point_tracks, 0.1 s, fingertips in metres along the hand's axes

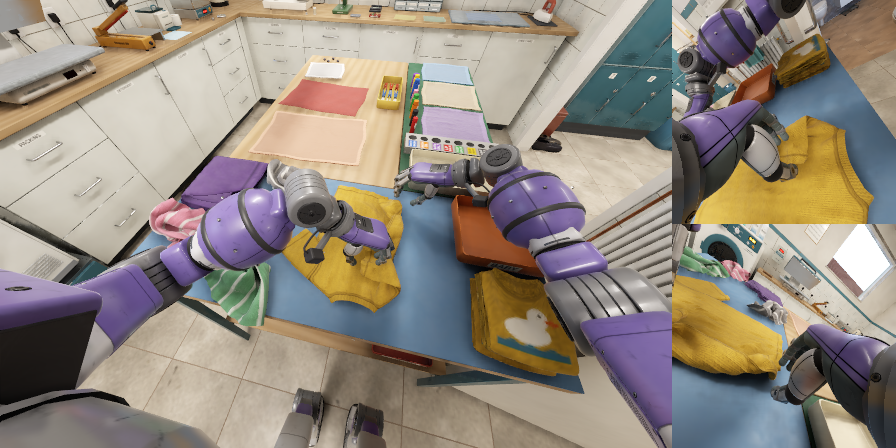R 195 -75 622, -26 46 85, -84 -54 3, 34, tips 15 22 124, 21 71 125, 4 71 125, -13 72 122. L 66 79 494, 2 59 80, -99 9 -4, 40, tips 15 -19 124, 21 -75 126, 4 -75 125, -13 -75 122. Base. Camera 501, 0 -60 -80
0: (432.5, 167.3, 0.520)
1: (413.6, 201.4, 0.621)
2: (397.0, 191.0, 0.623)
3 thumb: (0.015, 0.022, 0.124)
4 index: (0.021, 0.071, 0.125)
5 middle: (0.004, 0.071, 0.125)
6 ring: (-0.013, 0.072, 0.122)
10: (371.1, 227.4, 0.397)
11: (351.4, 260.2, 0.492)
12: (378.5, 257.5, 0.495)
13 thumb: (0.015, -0.019, 0.124)
14 index: (0.021, -0.075, 0.126)
15 middle: (0.004, -0.075, 0.125)
16 ring: (-0.013, -0.075, 0.122)
base: (0.000, 0.000, 0.000)

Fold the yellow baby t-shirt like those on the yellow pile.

0: (430.1, 170.1, 0.524)
1: (412.5, 203.9, 0.625)
2: (396.0, 193.6, 0.628)
3 thumb: (0.015, 0.023, 0.125)
4 index: (0.021, 0.072, 0.125)
5 middle: (0.004, 0.071, 0.126)
10: (373.5, 233.3, 0.403)
11: (354.3, 265.8, 0.497)
12: (380.2, 259.6, 0.504)
14 index: (0.021, -0.074, 0.126)
15 middle: (0.004, -0.074, 0.126)
